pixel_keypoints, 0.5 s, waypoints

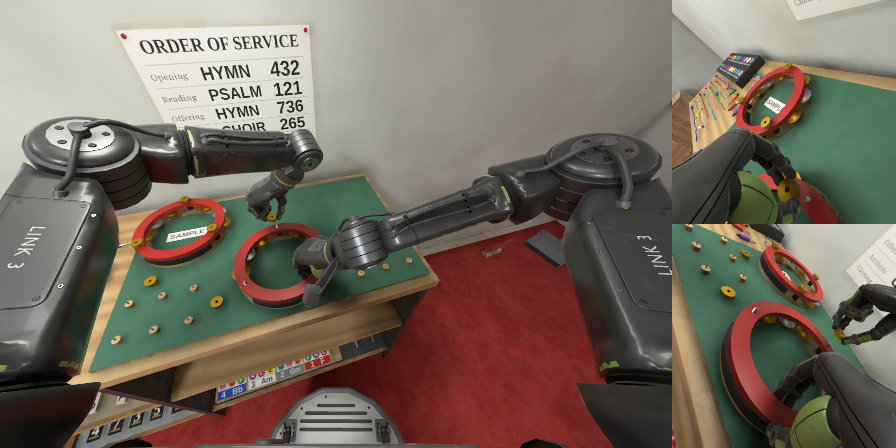R -52 124 519, 0 67 74, -80 -44 40, 21, tips 15 29 124, 23 65 125, 6 65 125, -10 43 56, -22 42 51. L -172 -24 599, -1 70 71, 100 4 -2, 19, tips 15 -29 124, 23 -62 125, 6 -64 125, -10 -43 56, -22 -42 51. Base. Head 0 46. Camera 515, 0 -70 -72

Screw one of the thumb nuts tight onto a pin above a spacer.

R472532500482582506472573494t500517495i499492498m499491496r500500500l501500500 L425430500440487500431486499t500493498i500503499m500505498r500500500l501501500
